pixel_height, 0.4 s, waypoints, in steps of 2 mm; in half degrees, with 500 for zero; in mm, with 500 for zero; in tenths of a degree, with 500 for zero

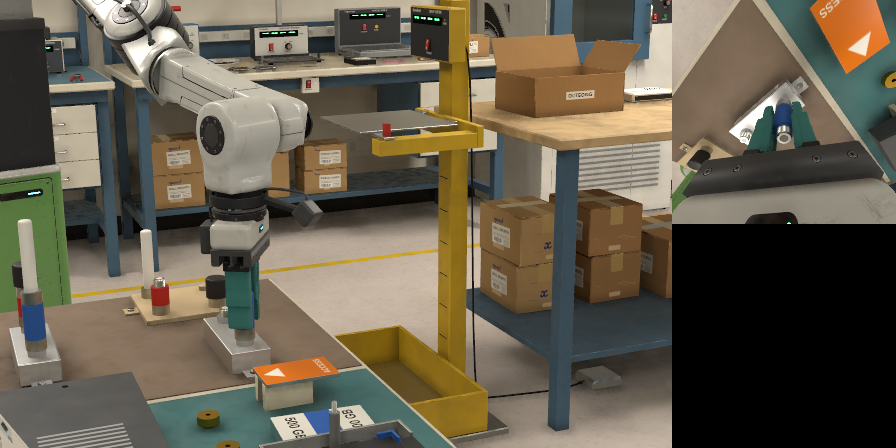R -119 418 1209, 0 100 0, -16 0 -99, 25. Base. Camera 1345, 0 25 97, 100 2 0

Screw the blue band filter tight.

R243313463500516500475 B500500500
